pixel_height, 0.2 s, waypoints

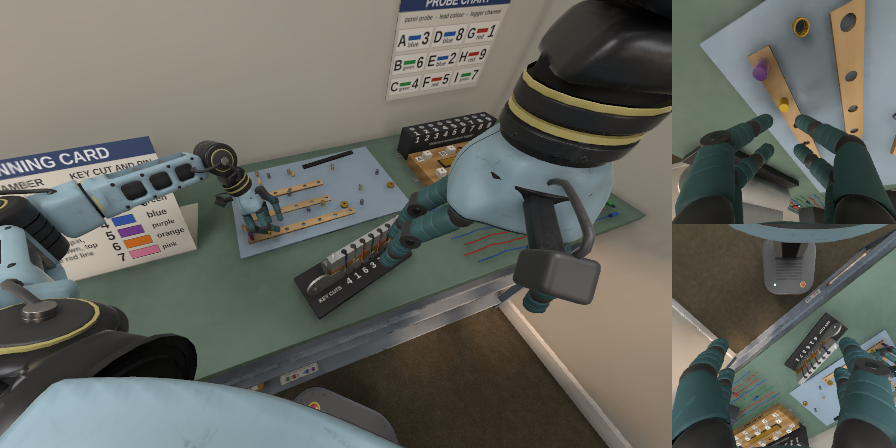R 121 207 123, 0 100 0, -94 0 34, 112, tips 19 -66 131, 19 66 131, -19 66 131, -19 -66 131. L -173 509 420, 34 94 -2, 6 0 100, 22, tips 18 19 131, 19 -19 131, -19 -19 131, -19 19 131. Base. Head 20 50. Camera 572, 0 77 64, 100 0 0

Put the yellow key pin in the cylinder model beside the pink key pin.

R460261365500500500500 L273228038500500500499i500501500r500500500 B500500499
